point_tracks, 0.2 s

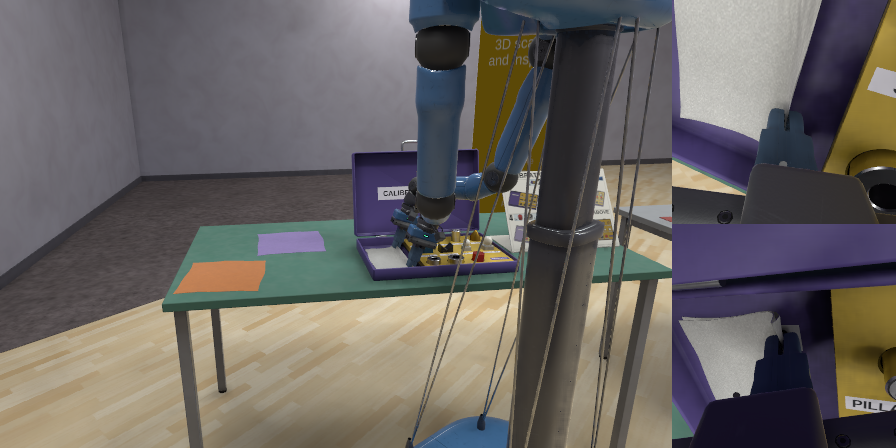R 219 75 1718, -33 92 22, 94 28 22, 2. L 244 129 1536, -33 92 23, 94 28 22, 2. Base. Camera 594, -1 -96 -29
0: (407.4, 213.2, 1.691)
1: (392.7, 243.0, 1.715)
2: (398.2, 244.6, 1.720)
10: (424.1, 229.1, 1.508)
11: (413.5, 263.9, 1.539)
12: (407.4, 262.1, 1.534)
base: (0.000, 0.000, 0.000)

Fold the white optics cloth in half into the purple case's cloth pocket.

0: (407.4, 213.3, 1.691)
1: (390.1, 242.3, 1.713)
2: (400.7, 245.4, 1.722)
10: (424.2, 228.8, 1.509)
11: (416.3, 264.5, 1.541)
12: (404.6, 261.0, 1.532)
